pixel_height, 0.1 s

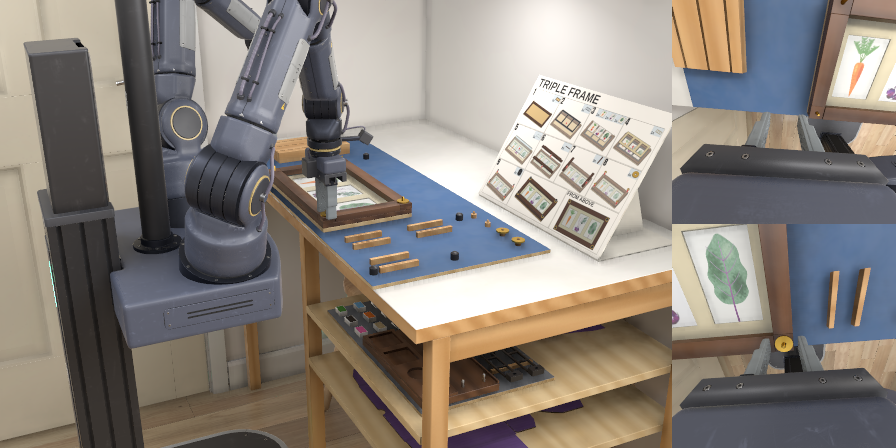R -35 598 1604, 0 100 0, 38 0 -92, 39. L -178 532 1985, 0 100 0, 39 0 -92, 39. Camera 653, -1 37 93, 100 3 0

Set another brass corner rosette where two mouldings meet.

R326203067500500500500 L268130121500500500500
